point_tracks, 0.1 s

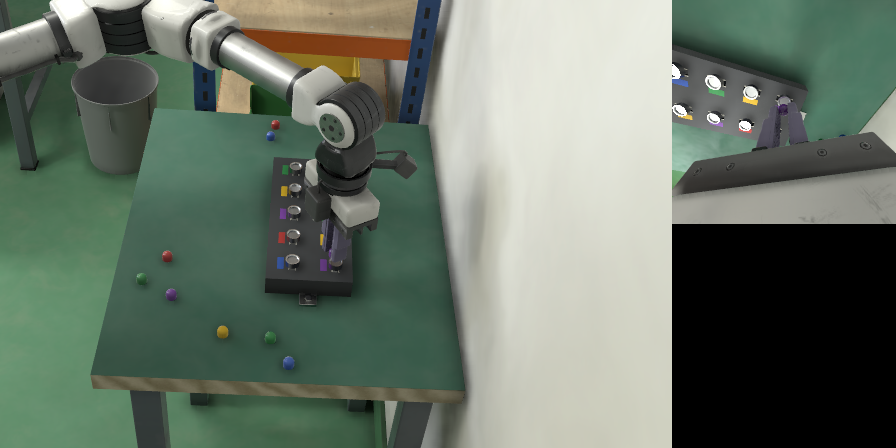R -2 32 1176, -8 72 69, 51 63 -59, 12. Camera 1701, 8 -72 -69
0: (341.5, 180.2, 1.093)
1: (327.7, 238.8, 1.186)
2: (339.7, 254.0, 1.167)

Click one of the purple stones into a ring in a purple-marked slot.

0: (343.3, 182.0, 1.096)
1: (332.0, 243.2, 1.184)
2: (339.5, 252.6, 1.173)
